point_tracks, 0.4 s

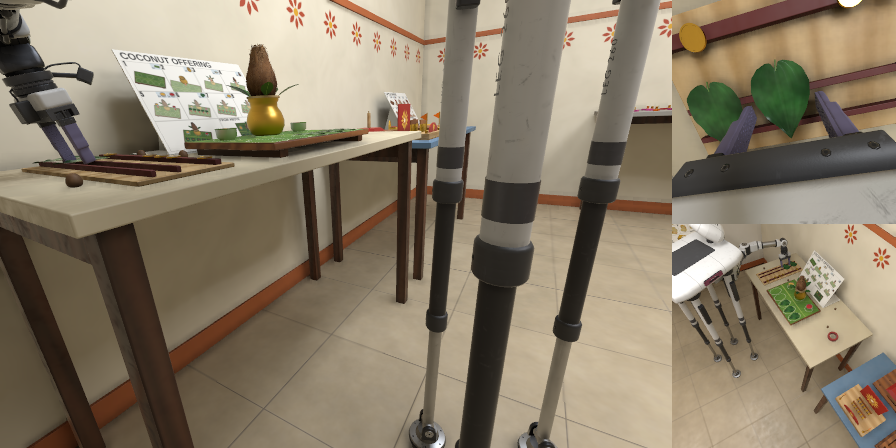R -517 -135 638, 18 85 50, 86 12 -50, 74. Base. Camera 866, -5 -94 -33
0: (36.9, 92.1, 0.577)
1: (65.7, 155.1, 0.661)
2: (87.0, 155.6, 0.614)
base: (0.000, 0.000, 0.000)

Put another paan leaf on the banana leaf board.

0: (38.6, 94.5, 0.580)
1: (68.2, 157.0, 0.660)
2: (86.8, 157.5, 0.620)
